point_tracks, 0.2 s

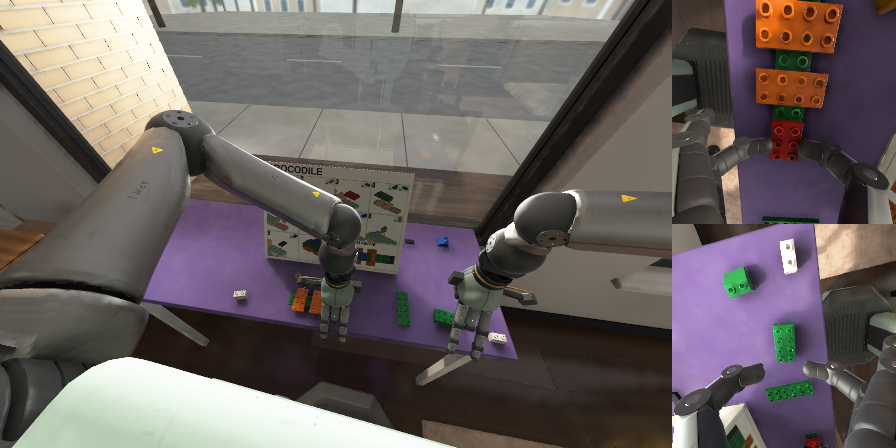R 293 202 539, 0 68 73, -29 70 -65, 38, tips 0 -29 129, 23 103 129, 0 27 131, -23 103 129. L 5 220 607, 0 69 73, 15 -72 68, 25, tips 0 24 129, 23 -82 143, 0 -19 131, -23 -83 143. Base. Camera 610, 0 -68 -73
0: (480.6, 282.7, 0.451)
1: (456.1, 295.8, 0.558)
2: (457.5, 318.7, 0.520)
3: (0.000, -0.029, 0.129)
4: (0.023, 0.103, 0.129)
5: (0.000, 0.027, 0.131)
6: (-0.023, 0.103, 0.129)
10: (337.0, 282.4, 0.520)
11: (338.1, 296.5, 0.623)
12: (335.6, 312.5, 0.592)
13: (0.000, 0.024, 0.129)
14: (0.023, -0.082, 0.143)
15: (0.000, -0.019, 0.131)
16: (-0.023, -0.083, 0.143)
base: (0.000, 0.000, 0.000)

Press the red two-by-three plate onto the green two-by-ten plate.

0: (480.6, 282.7, 0.451)
1: (456.0, 295.8, 0.558)
2: (457.5, 318.8, 0.520)
10: (336.9, 283.1, 0.522)
11: (337.5, 299.6, 0.619)
12: (335.9, 310.2, 0.599)
13: (0.000, 0.018, 0.126)
14: (0.023, -0.081, 0.144)
15: (0.000, -0.011, 0.127)
16: (-0.023, -0.081, 0.144)
